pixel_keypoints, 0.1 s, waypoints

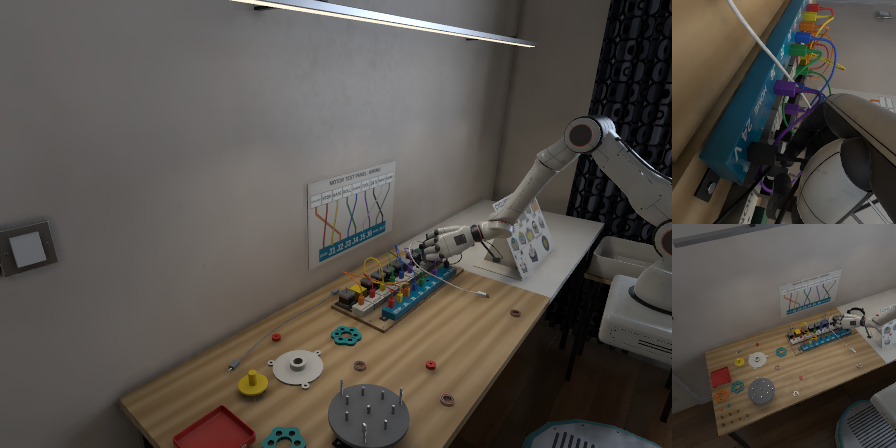R 345 123 1557, -54 29 79, -78 17 -60, 2, tips 24 50 154, 26 82 156, 9 63 99, -14 58 87, -31 57 78. Base. Camera 717, 1 -94 -35

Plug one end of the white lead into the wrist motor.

R611527502590538503585540499t501498500i498504501m500498506r500499507l500499504 B500500500
